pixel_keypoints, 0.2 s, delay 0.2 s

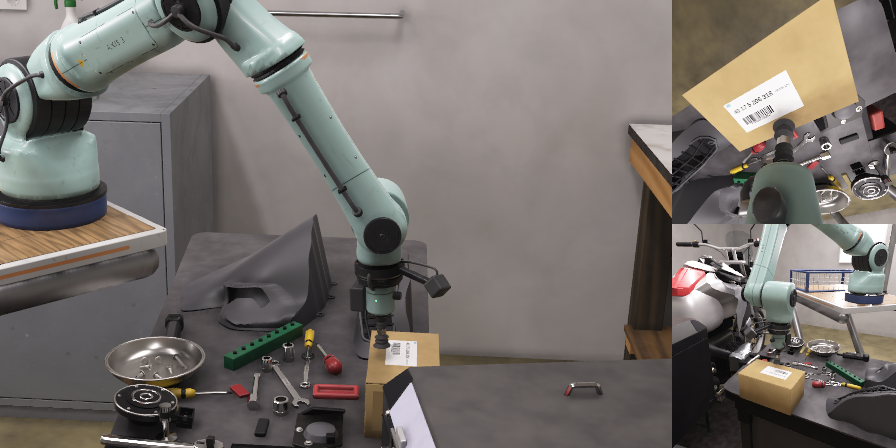R 65 172 1487, 4 95 30, -34 29 -89, 40. Camera 735, 2 -95 -32

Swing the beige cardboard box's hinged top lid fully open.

R546579502547692492542700516
